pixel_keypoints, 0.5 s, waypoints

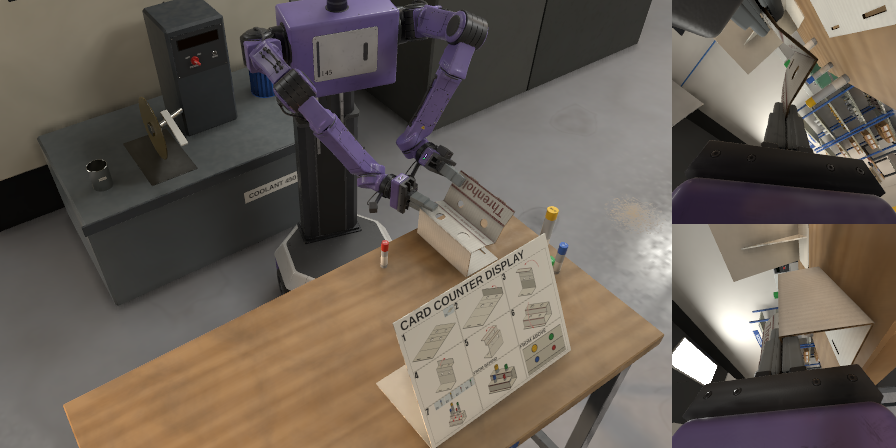R 255 -41 1705, 75 45 -49, 0 73 68, 6. L 334 -115 1704, 55 57 -61, 65 16 74, 6. Base. Camera 2127, -2 -72 -69

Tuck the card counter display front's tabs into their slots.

R560448503595473505595480502 L595409510624446509623440512 B500500500
